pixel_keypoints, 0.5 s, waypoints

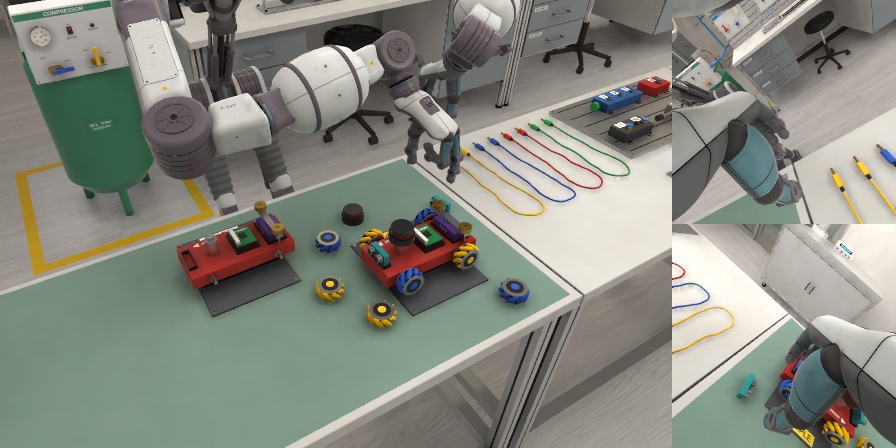R 209 -127 1153, 2 77 64, 71 44 -55, 56, tips 21 6 153, 22 110 155, 8 54 93. L 251 -281 1329, 0 77 64, 51 55 -66, 70, tips 21 -12 153, 34 -103 155, 9 -103 155. Base. Camera 780, -1 -77 -64

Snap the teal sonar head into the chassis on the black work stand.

R613366542593424540622446538t500500500i500500500m500500500 L622257533626334533606314528t500500500i500499500m500500500 B500500500
